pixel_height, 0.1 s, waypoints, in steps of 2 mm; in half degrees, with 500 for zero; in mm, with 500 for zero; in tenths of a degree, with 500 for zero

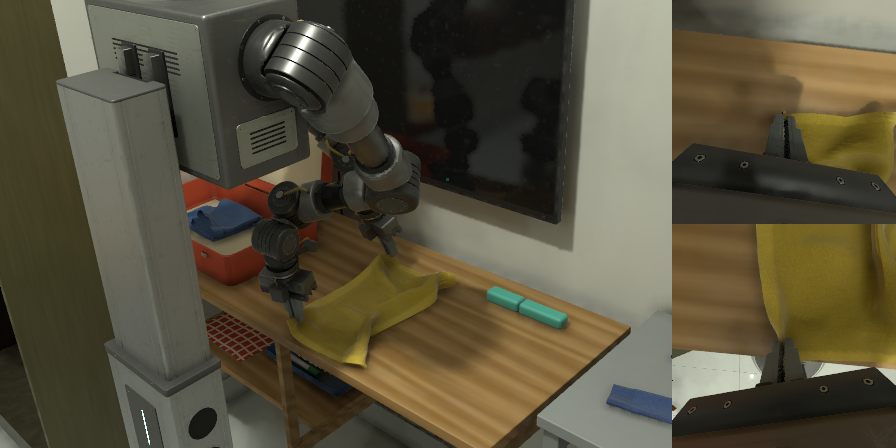R -149 922 1442, 10 98 18, 88 0 -48, 5. L 70 921 1706, 31 93 21, 57 0 -82, 4. Base. Camera 1727, -3 44 90, 100 7 0

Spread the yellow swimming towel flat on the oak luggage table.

R295309409500500500497 L390245409500500499496 B500500500
